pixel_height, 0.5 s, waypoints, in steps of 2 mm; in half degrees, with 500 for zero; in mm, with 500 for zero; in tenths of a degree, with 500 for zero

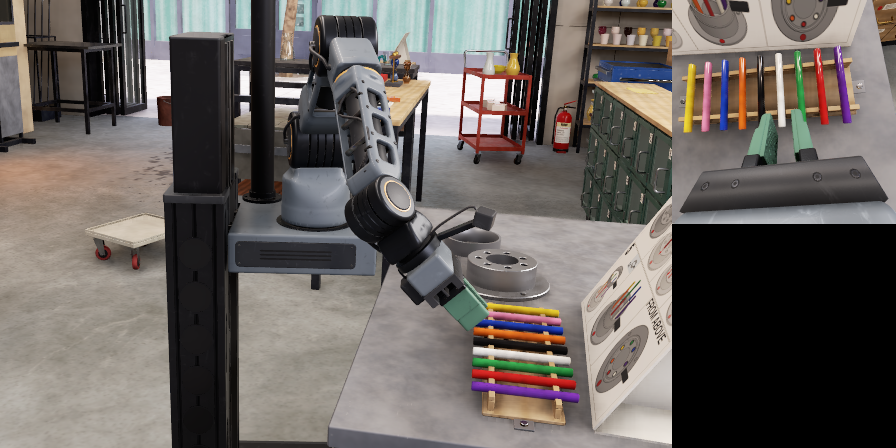R 196 392 946, 69 71 -9, -11 -2 -99, 20. Base. Camera 1330, 1 28 96, 100 -3 0

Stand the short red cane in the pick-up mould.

R475348455502508499500 B500500500
